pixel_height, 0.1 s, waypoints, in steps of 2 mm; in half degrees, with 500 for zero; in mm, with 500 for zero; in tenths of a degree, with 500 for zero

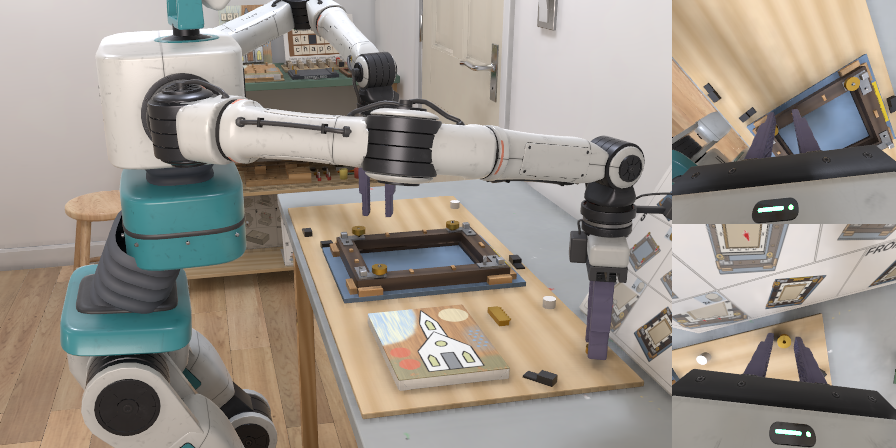R 350 540 1008, 0 100 -1, -22 -1 -97, 38. L 66 480 1439, 1 100 0, 97 -1 -24, 32. Base. Camera 1350, -1 33 94, 100 3 0

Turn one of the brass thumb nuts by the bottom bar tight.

R595341405500501500500 L370211434500495501500 B499500500
